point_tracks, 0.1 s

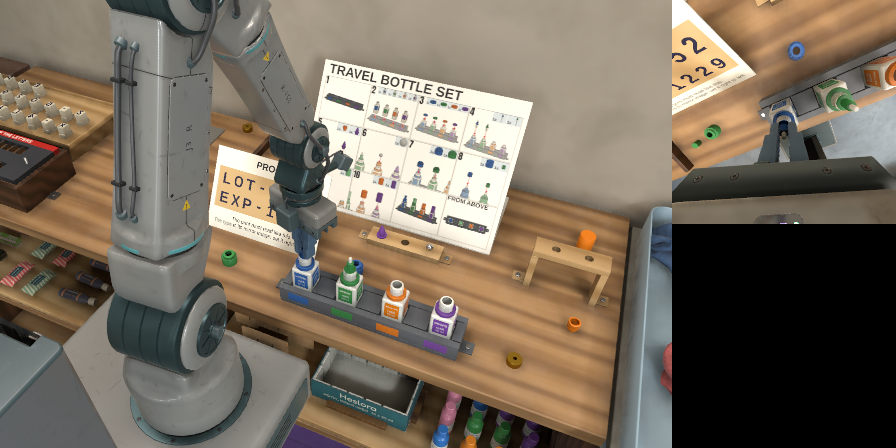R -54 42 1002, 0 73 69, 73 47 -50, 11. Base. Camera 832, 0 -73 -68
0: (301.1, 194.1, 0.919)
1: (297.5, 242.9, 1.009)
2: (310.0, 251.6, 0.994)
base: (0.000, 0.000, 0.000)

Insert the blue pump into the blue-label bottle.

0: (301.1, 194.1, 0.919)
1: (293.7, 240.2, 1.014)
2: (313.9, 254.3, 0.989)
